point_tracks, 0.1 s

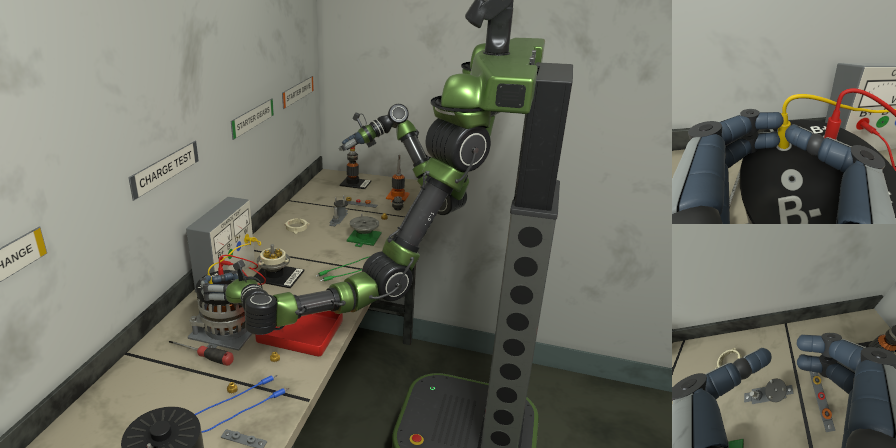R 22 -282 2157, -74 33 58, 44 -41 80, 24, tips 0 -21 129, 12 21 131, -12 20 131. L -331 145 1512, -86 -18 47, 50 -32 80, 3, tips 0 10 126, 12 -9 130, -12 -11 130. Base. Camera 964, -2 -90 -44
0: (366.1, 133.0, 2.087)
1: (338.2, 148.5, 2.139)
2: (343.4, 144.8, 2.174)
3: (0.000, -0.021, 0.129)
4: (0.012, 0.021, 0.131)
5: (-0.012, 0.020, 0.131)
10: (243.8, 289.8, 1.456)
11: (210.1, 277.3, 1.522)
12: (204.2, 280.8, 1.503)
13: (0.000, 0.010, 0.126)
14: (0.012, -0.009, 0.130)
15: (-0.012, -0.011, 0.130)
base: (0.000, 0.000, 0.000)

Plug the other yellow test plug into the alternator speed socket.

0: (365.8, 133.0, 2.087)
1: (337.9, 148.5, 2.139)
2: (343.2, 144.8, 2.174)
10: (244.2, 291.7, 1.460)
11: (210.4, 279.7, 1.525)
12: (205.1, 282.8, 1.509)
13: (0.000, 0.009, 0.127)
14: (0.012, -0.007, 0.129)
15: (-0.012, -0.007, 0.129)
